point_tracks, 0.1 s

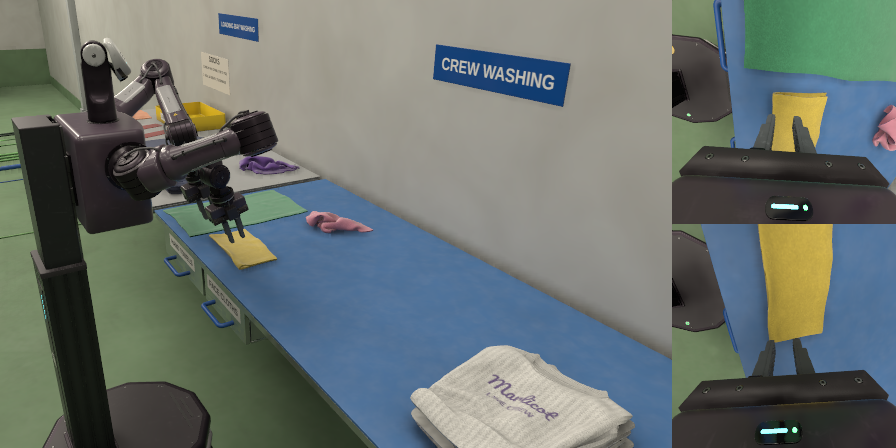R -298 36 1710, 20 84 51, 81 -43 39, 25. L -412 -35 1872, 20 84 51, 81 -43 39, 25. Base. Camera 1629, 2 -92 -39
0: (223.4, 200.7, 1.649)
1: (228.8, 238.3, 1.702)
2: (242.0, 231.8, 1.719)
10: (197.3, 180.2, 1.811)
11: (215.1, 209.4, 1.881)
12: (202.8, 215.2, 1.864)
base: (0.000, 0.000, 0.000)

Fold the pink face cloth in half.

0: (230.8, 191.3, 1.651)
1: (233.3, 229.8, 1.700)
2: (246.7, 224.2, 1.719)
10: (204.0, 171.7, 1.813)
11: (219.4, 202.5, 1.881)
12: (206.8, 207.4, 1.862)
